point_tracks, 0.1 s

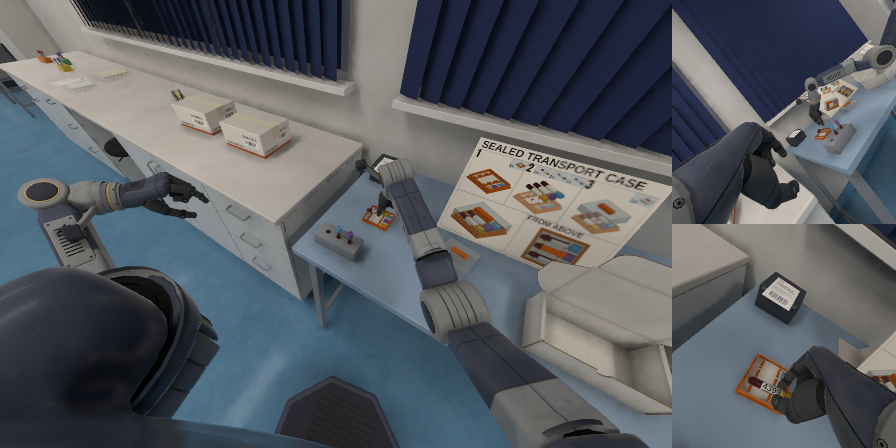R 153 -43 743, -18 66 73, 57 -53 63, 2, tips 17 34 124, 16 56 126, 7 45 65, -10 42 58, -22 41 52. L -345 -42 556, 57 32 76, -71 65 26, 23, tips 15 -20 124, 15 -73 125, 6 -43 74, -10 -41 66, -21 -39 60. Base. Head 20 48. Camera 596, 0 -66 -75
0: (394.6, 181.1, 0.656)
1: (379.5, 211.6, 0.737)
2: (382.4, 208.4, 0.750)
3: (0.017, 0.034, 0.124)
4: (0.016, 0.056, 0.126)
5: (0.007, 0.045, 0.065)
6: (-0.010, 0.042, 0.058)
7: (-0.022, 0.041, 0.052)
10: (136.1, 183.8, 0.465)
11: (191.3, 211.6, 0.562)
12: (200.9, 200.0, 0.551)
13: (0.015, -0.020, 0.124)
14: (0.015, -0.073, 0.125)
15: (0.006, -0.043, 0.074)
16: (-0.010, -0.041, 0.066)
17: (-0.021, -0.039, 0.060)
base: (0.000, 0.000, 0.000)
head: (0.353, 0.846)

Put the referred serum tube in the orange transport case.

0: (395.2, 187.6, 0.671)
1: (378.8, 215.4, 0.754)
2: (381.5, 212.4, 0.766)
3: (0.018, 0.041, 0.122)
4: (0.017, 0.049, 0.123)
5: (0.007, 0.044, 0.065)
6: (-0.011, 0.043, 0.057)
7: (-0.021, 0.041, 0.052)
10: (136.2, 183.8, 0.465)
11: (191.3, 211.6, 0.562)
12: (201.0, 200.0, 0.551)
15: (0.006, -0.044, 0.074)
16: (-0.010, -0.041, 0.067)
17: (-0.021, -0.039, 0.059)
